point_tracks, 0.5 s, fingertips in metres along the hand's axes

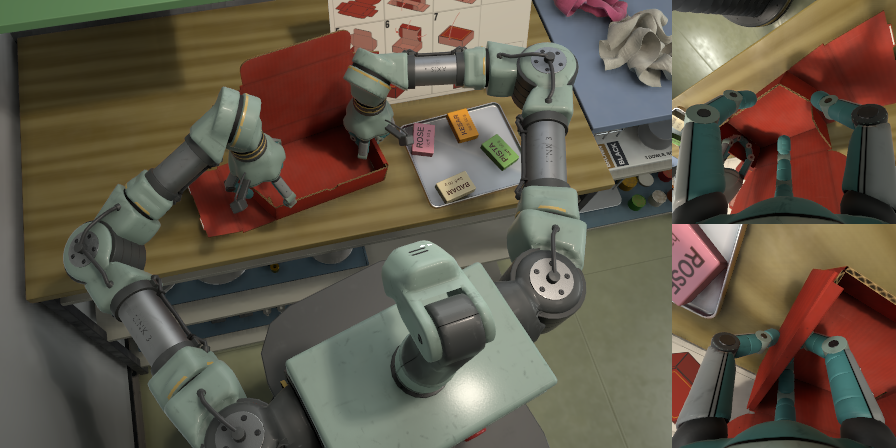R 62 -161 1266, 1 39 92, -94 31 -12, 4, tips 0 -13 142, 6 6 141, -5 7 141. L -118 -70 1127, 13 36 93, -96 29 2, 70, tips 0 43 146, 37 -21 147, -37 -21 146. Base. Camera 1116, 4 -40 -91
0: (367.8, 111.3, 1.155)
1: (371.2, 142.1, 1.267)
2: (360.1, 145.7, 1.264)
3 thumb: (0.000, -0.013, 0.142)
4 index: (0.006, 0.006, 0.141)
5 middle: (-0.005, 0.007, 0.141)
10: (253.2, 154.2, 1.016)
11: (246.3, 191.8, 1.128)
12: (293.5, 177.2, 1.126)
13 thumb: (0.000, 0.043, 0.146)
14 index: (0.037, -0.021, 0.147)
15 middle: (-0.037, -0.021, 0.146)
base: (0.000, 0.000, 0.000)

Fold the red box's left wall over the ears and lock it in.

0: (367.5, 111.4, 1.156)
1: (372.8, 141.6, 1.268)
2: (357.9, 146.3, 1.264)
3 thumb: (0.000, 0.007, 0.131)
4 index: (-0.015, -0.009, 0.122)
5 middle: (0.015, -0.009, 0.122)
10: (255.3, 161.8, 1.041)
11: (248.2, 197.9, 1.153)
12: (294.5, 184.0, 1.151)
14 index: (0.038, -0.022, 0.147)
15 middle: (-0.037, -0.020, 0.147)
